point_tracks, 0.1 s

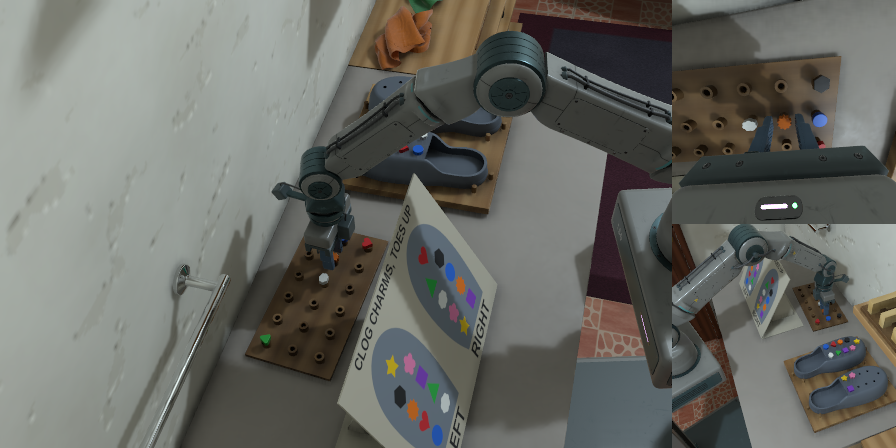R -6 57 1557, 8 63 77, 35 -74 57, 31. Base. Camera 1272, -8 -63 -77
0: (325.8, 212.5, 1.465)
1: (326.7, 264.7, 1.543)
2: (336.4, 243.5, 1.572)
base: (0.000, 0.000, 0.000)

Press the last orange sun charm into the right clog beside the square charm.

0: (325.9, 212.5, 1.465)
1: (328.1, 262.1, 1.546)
2: (335.3, 246.2, 1.568)
